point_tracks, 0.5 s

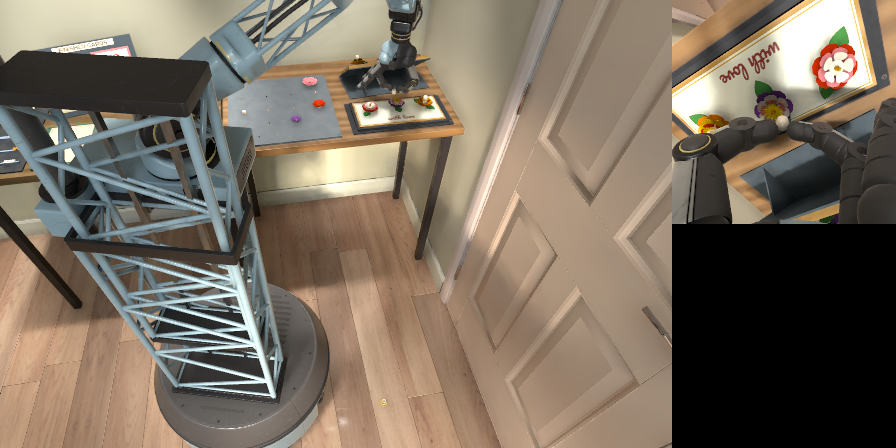R 198 -458 1475, -1 66 75, -93 -29 23, 8, tips 0 -18 158, 30 113 166, 0 13 160, -30 115 165. Camera 1691, 0 -66 -75
0: (397.2, 55.6, 1.384)
1: (396.8, 89.8, 1.471)
2: (388.9, 88.1, 1.478)
3: (0.000, -0.018, 0.158)
4: (0.030, 0.113, 0.166)
5: (0.000, 0.013, 0.160)
6: (-0.030, 0.115, 0.165)

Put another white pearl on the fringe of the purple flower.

0: (398.8, 56.2, 1.389)
1: (397.5, 89.9, 1.478)
2: (391.9, 88.7, 1.482)
3: (0.000, -0.017, 0.157)
4: (0.030, 0.117, 0.163)
5: (0.000, 0.011, 0.159)
6: (-0.030, 0.117, 0.163)
